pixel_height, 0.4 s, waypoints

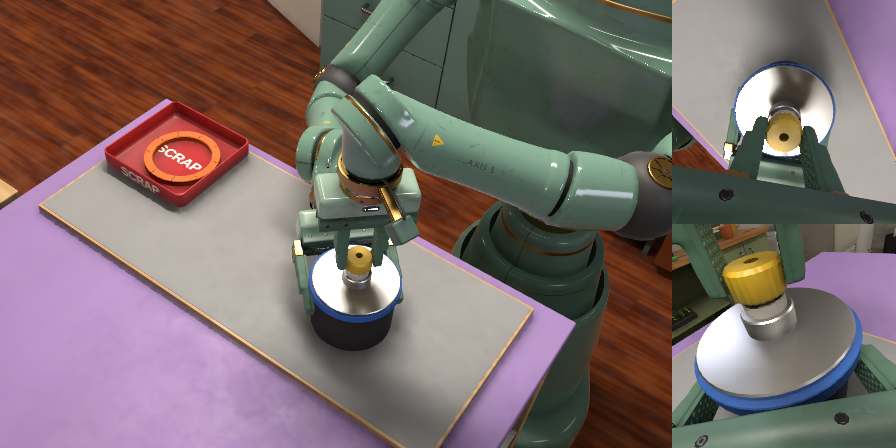R 70 793 617, 19 32 -93, -98 -1 -20, 104. L 71 709 617, 0 100 1, -99 0 -16, 32. Base. Camera 847, 4 73 68, 100 -6 0

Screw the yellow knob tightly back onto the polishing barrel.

R352297054500500500490 L359257136499601501490 B500500500
